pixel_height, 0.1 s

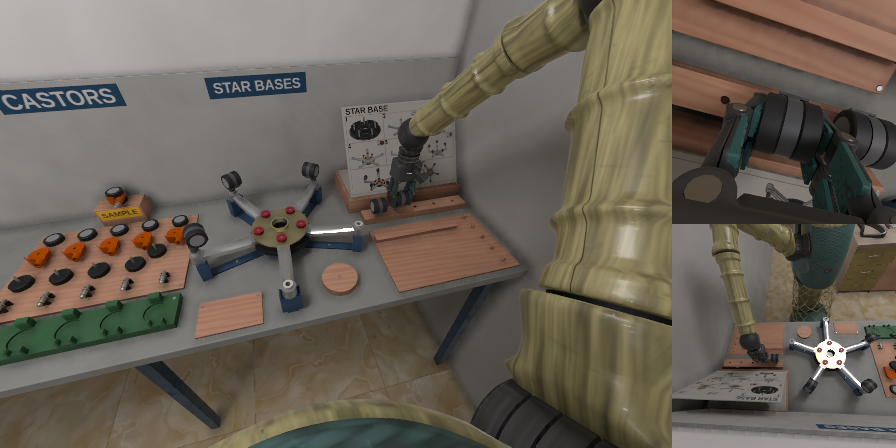R 215 546 748, -1 100 5, -97 0 -24, 44. Base. Head -24 42. Camera 624, 0 66 75, 100 0 0

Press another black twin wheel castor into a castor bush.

R400192101501509500481 B500500500 E501500
